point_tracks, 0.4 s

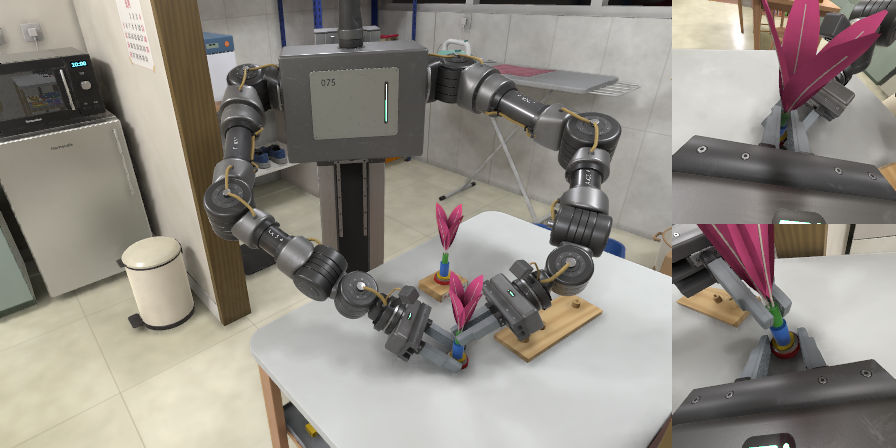R 215 236 798, 86 50 -11, -38 46 -80, 38. L 218 191 773, -84 53 7, -21 -46 86, 11. Base. Camera 1396, -4 -87 -48
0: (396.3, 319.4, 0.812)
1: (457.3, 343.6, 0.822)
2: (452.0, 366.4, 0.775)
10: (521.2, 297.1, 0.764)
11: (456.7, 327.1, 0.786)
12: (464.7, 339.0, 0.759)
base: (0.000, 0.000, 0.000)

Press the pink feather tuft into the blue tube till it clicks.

0: (396.3, 319.3, 0.811)
1: (457.1, 344.5, 0.819)
2: (452.5, 365.0, 0.777)
10: (520.0, 302.7, 0.770)
11: (457.5, 334.6, 0.788)
12: (462.8, 342.5, 0.770)
